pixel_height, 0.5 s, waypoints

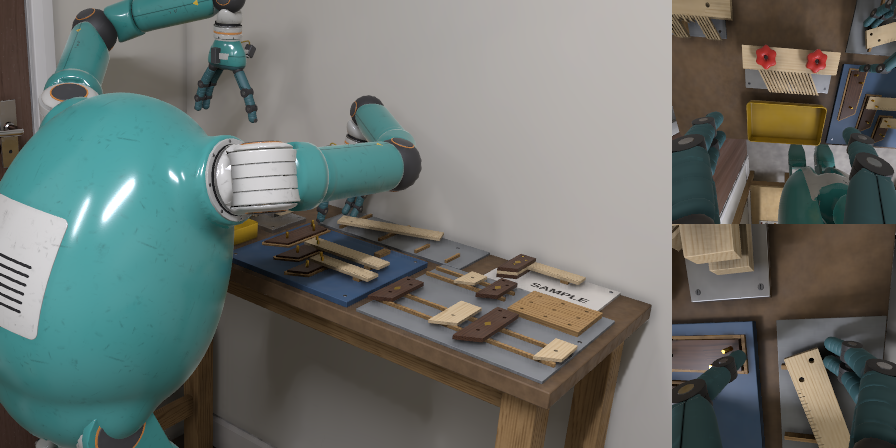R 34 617 1775, -23 97 1, 61 13 78, 86, tips 0 -51 146, 12 52 147, -12 52 147. L -210 403 1793, 0 100 0, 79 0 -61, 126, tips 0 75 145, 12 -74 147, -12 -74 147. Base. Camera 640, 2 34 94, 100 -5 0

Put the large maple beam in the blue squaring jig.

R342210032500491495477t500512492i500486493m500488495 L226108237
